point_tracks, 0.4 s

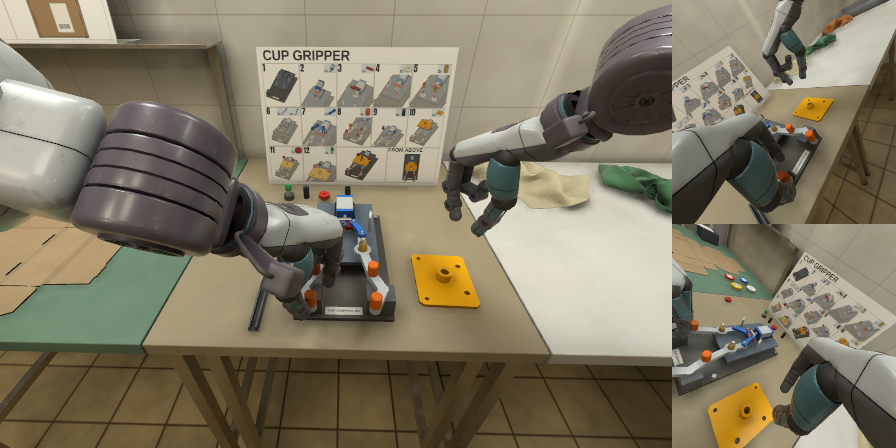R 204 -11 481, 0 80 60, -48 -53 71, 11, tips 21 36 153, 23 79 155, 8 55 93. L -31 93 415, 2 78 62, -54 53 -65, 21, tips 21 -34 153, 21 -96 156, 9 -54 92. Base. Camera 392, 0 -80 -60
0: (490.4, 141.5, 0.410)
1: (475.0, 221.2, 0.470)
2: (459.6, 211.1, 0.492)
3: (0.021, 0.036, 0.153)
4: (0.023, 0.079, 0.155)
5: (0.008, 0.055, 0.093)
10: (304.5, 222.3, 0.340)
11: (302.6, 303.8, 0.401)
12: (320.6, 283.1, 0.428)
13: (0.021, -0.034, 0.153)
14: (0.021, -0.096, 0.156)
15: (0.009, -0.054, 0.092)
base: (0.000, 0.000, 0.000)

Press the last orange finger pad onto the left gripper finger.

0: (490.6, 141.3, 0.409)
1: (475.2, 221.1, 0.470)
2: (459.8, 211.0, 0.491)
4: (0.023, 0.080, 0.154)
5: (0.008, 0.055, 0.092)
10: (303.6, 216.6, 0.339)
11: (299.8, 297.7, 0.401)
12: (319.3, 283.6, 0.420)
13: (0.022, -0.034, 0.153)
14: (0.023, -0.082, 0.155)
15: (0.009, -0.054, 0.093)
